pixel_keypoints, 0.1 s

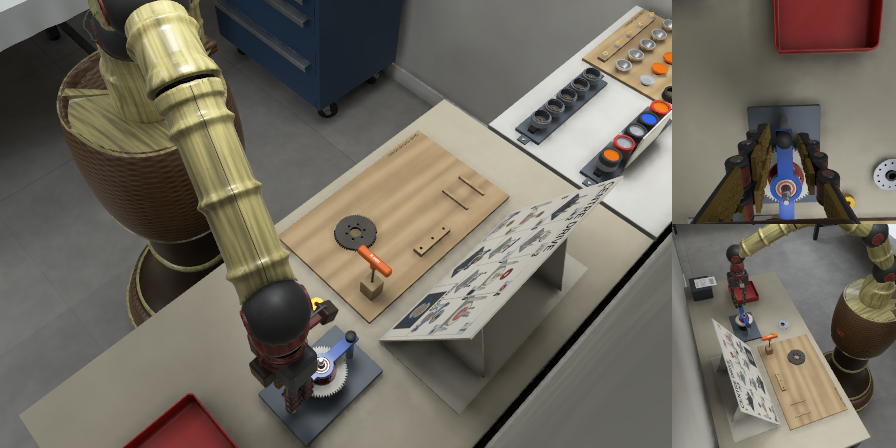R -75 259 930, -1 56 83, -70 -59 39, 30. Base. Camera 1039, 1 -56 -83

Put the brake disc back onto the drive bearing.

R445678489471752483430696498 B500500500
